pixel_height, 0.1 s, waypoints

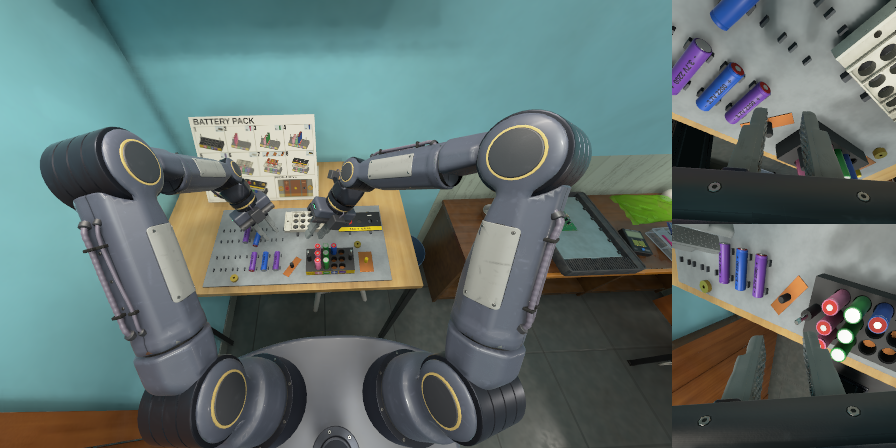R -58 580 386, -50 86 -13, 81 51 28, 30. L -202 646 434, 35 92 -15, 71 -16 68, 26. Base. Camera 742, 0 81 58, 100 0 0

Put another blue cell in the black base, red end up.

R314233161500500500500 L268229106501500500500 B500500500
